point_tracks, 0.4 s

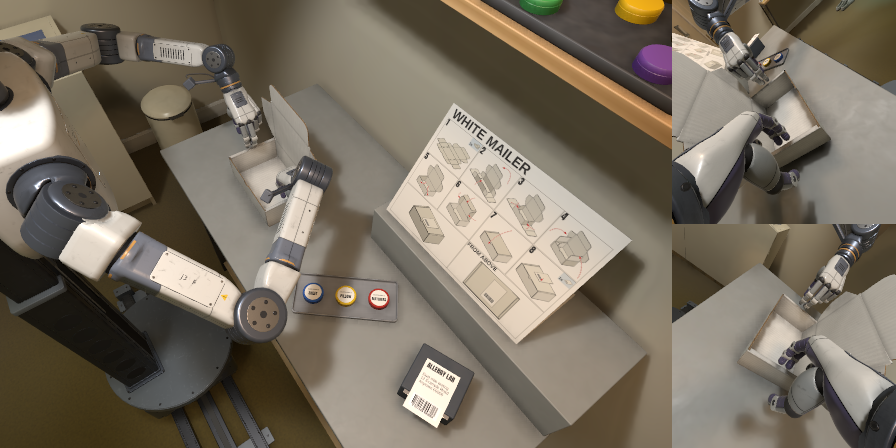R -117 -60 1129, 0 57 82, -50 -71 49, 48, tips 15 16 124, 24 78 126, 7 78 125, -10 40 66, -21 39 59. L -268 -257 1262, 0 56 83, -57 -68 46, 48, tips 15 -15 124, 24 -78 125, 7 -78 126, -10 -40 66, -21 -39 59. Base. Camera 997, 0 -57 -82
0: (286.2, 169.5, 1.030)
1: (296.4, 209.0, 1.113)
2: (284.7, 191.3, 1.146)
3: (0.015, 0.016, 0.124)
4: (0.024, 0.078, 0.126)
5: (0.007, 0.078, 0.125)
6: (-0.010, 0.040, 0.066)
7: (-0.021, 0.039, 0.059)
10: (235.9, 103.0, 1.163)
11: (238.2, 128.9, 1.278)
12: (249.0, 142.4, 1.246)
13: (0.015, -0.015, 0.124)
14: (0.024, -0.078, 0.125)
15: (0.007, -0.078, 0.126)
16: (-0.010, -0.040, 0.066)
17: (-0.021, -0.039, 0.059)
base: (0.000, 0.000, 0.000)

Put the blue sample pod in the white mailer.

0: (288.4, 170.0, 1.011)
1: (298.6, 213.1, 1.088)
2: (286.6, 189.5, 1.131)
3: (0.015, 0.008, 0.124)
4: (0.024, 0.086, 0.126)
5: (0.007, 0.087, 0.125)
7: (-0.021, 0.039, 0.058)
10: (233.0, 96.1, 1.161)
11: (236.9, 124.5, 1.272)
12: (246.0, 135.4, 1.244)
13: (0.015, -0.020, 0.124)
14: (0.024, -0.072, 0.125)
15: (0.007, -0.072, 0.125)
16: (-0.010, -0.040, 0.065)
